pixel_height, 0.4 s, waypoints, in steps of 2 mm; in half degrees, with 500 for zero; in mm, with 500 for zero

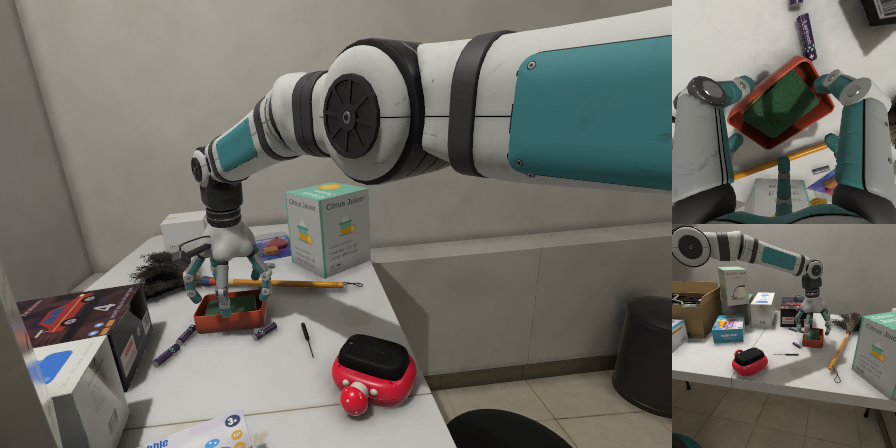R -227 322 634, -9 99 12, -8 -13 99, 114, tips 0 -65 147, 62 -20 146, 38 53 146, -38 53 147, -62 -20 146. Camera 1129, -2 30 95, 100 6 0

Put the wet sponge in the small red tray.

R229270424500500500501t500499500i500500500m500500500r500500500l499500500
